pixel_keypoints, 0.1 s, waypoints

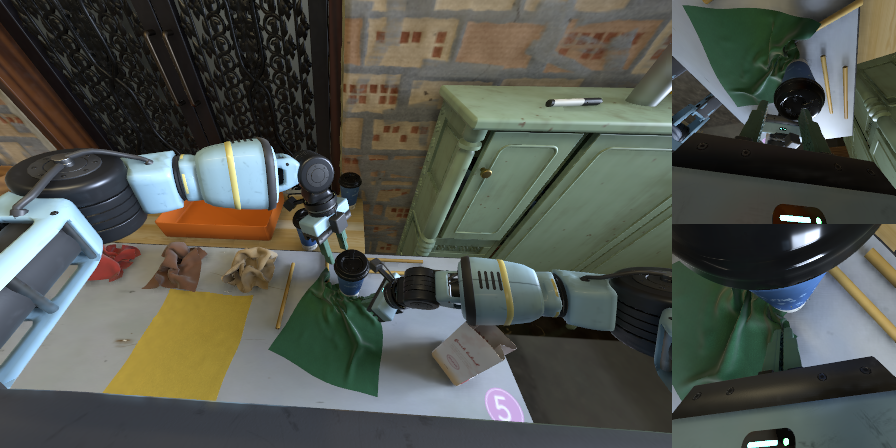R 88 219 631, -42 41 81, 54 -60 59, 2. L 2 66 539, 23 80 55, 61 -56 56, 44. Base. Head 3 45. Camera 629, 0 -71 -71

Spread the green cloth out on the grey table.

R554613484526616503530612493 L501481515517534505497553521 B500500500 E502500
